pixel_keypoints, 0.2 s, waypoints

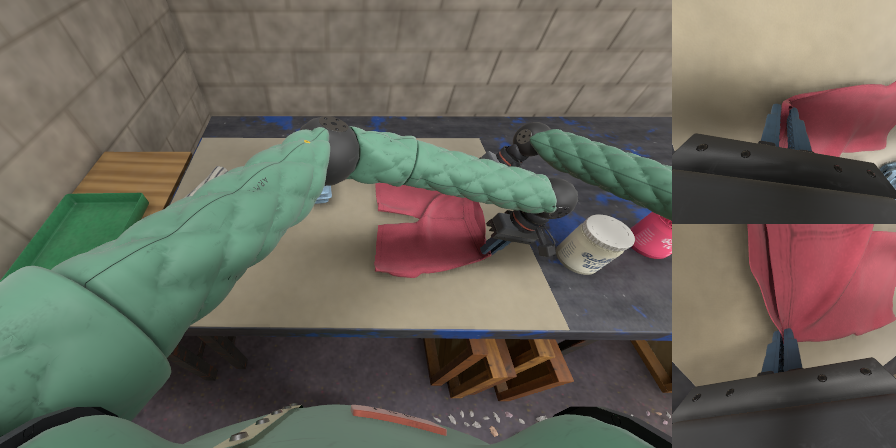R 431 -112 932, -44 55 71, -90 -28 -34, 3. L 411 69 792, -25 59 76, -97 -16 -20, 11. Base. Head 0 52. Camera 1521, -1 -62 -79

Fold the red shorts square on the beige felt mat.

R669407502637447499634444502 L684497500649536502655538499 B500500500
